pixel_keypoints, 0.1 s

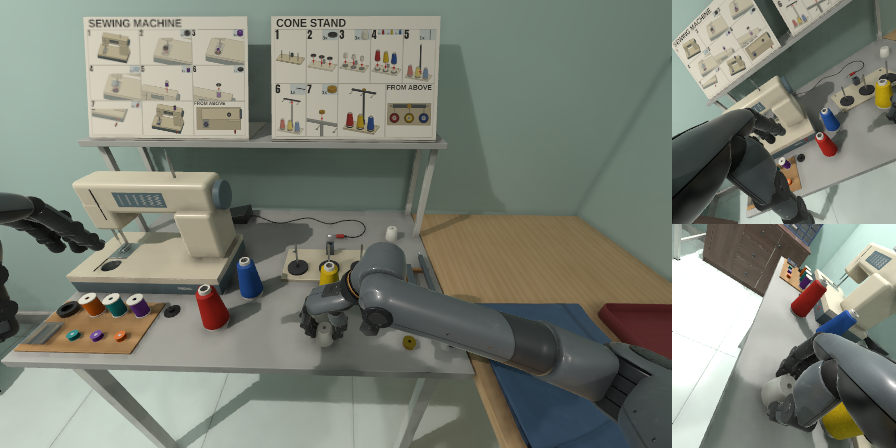R -25 228 551, 1 83 55, -96 -15 24, 29, tips 17 23 123, 25 68 124, 6 68 124, -13 40 63. L -315 59 286, 4 79 61, 13 60 -79, 96, tips 17 13 122, 29 -106 123, 6 -107 125, -18 -107 121. Base. Head -3 34. Camera 528, 0 -83 -56

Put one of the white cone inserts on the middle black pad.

R485579478494643483480637478t501511498i499493499m500495499r500500498 L126433500 B500500500
